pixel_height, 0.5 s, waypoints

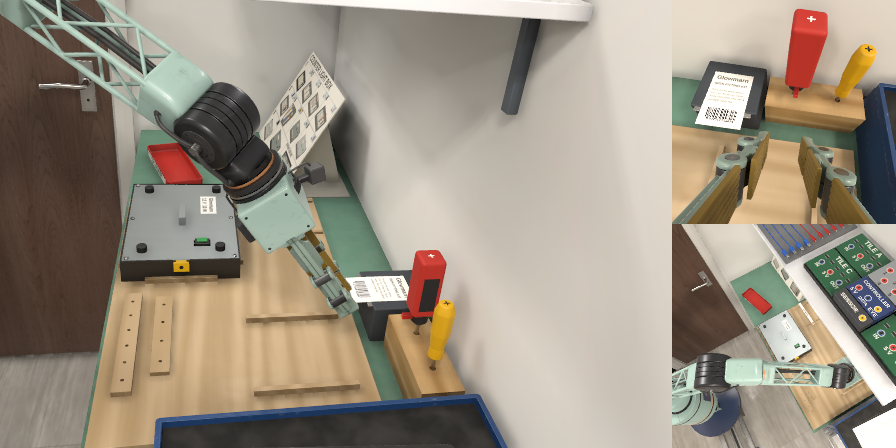R 63 585 809, 56 82 11, 20 0 -98, 40. Base. Camera 739, 5 49 87, 100 -10 0

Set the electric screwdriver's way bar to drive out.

R360301143501500489500 B500499500
